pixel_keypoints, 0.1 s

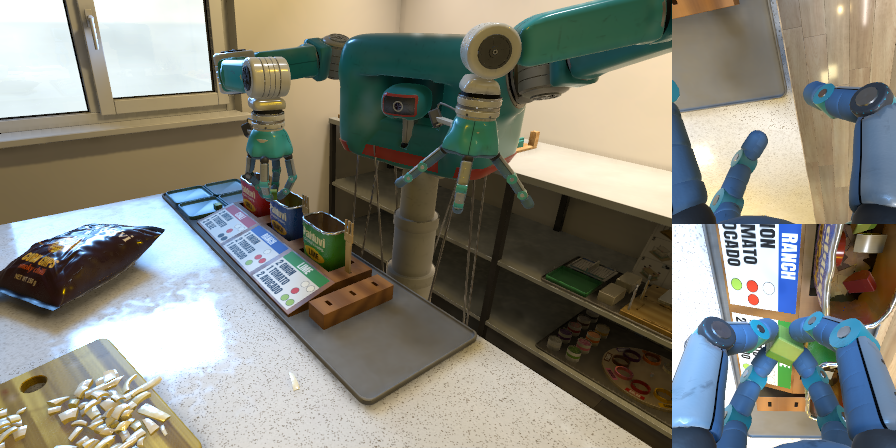R -125 -60 830, -2 91 42, 99 8 -12, 17, tips 0 -14 122, 14 0 122, 0 16 122, -15 0 122. L 191 -38 658, -5 90 44, 33 -40 86, 40, tips 0 26 123, 95 0 110, 0 -26 123, -96 0 109. Base. Camera 449, 2 -91 -42

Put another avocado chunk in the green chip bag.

R456361466452454467463456469t500503499i495500497m500494497r505500497 L637345500624451503620472497t500500500i502500498m500500500r500500501 B500500500
